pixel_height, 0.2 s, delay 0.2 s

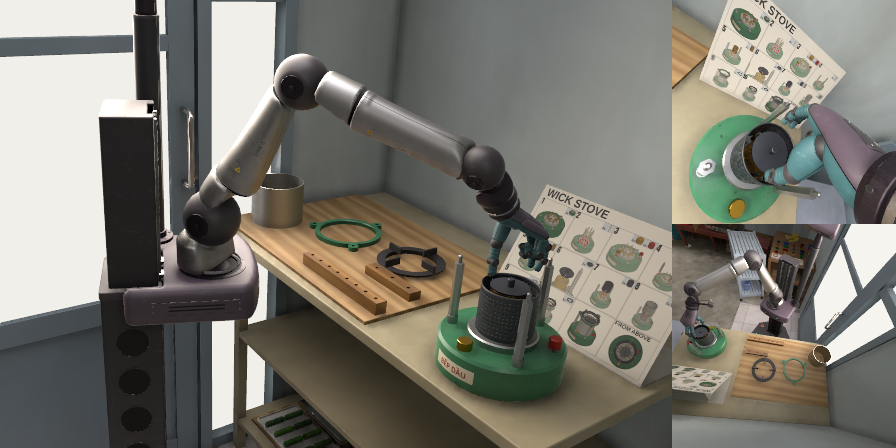R 370 557 1241, 1 100 0, 91 -1 41, 81, tips 15 0 124, 24 96 126, 6 97 125, -10 40 66, -21 39 60. Base. Camera 776, 2 37 93, 100 -6 0

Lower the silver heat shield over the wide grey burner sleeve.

R499241236502482495465t500520500i500482500m500482500r500500500l500500499
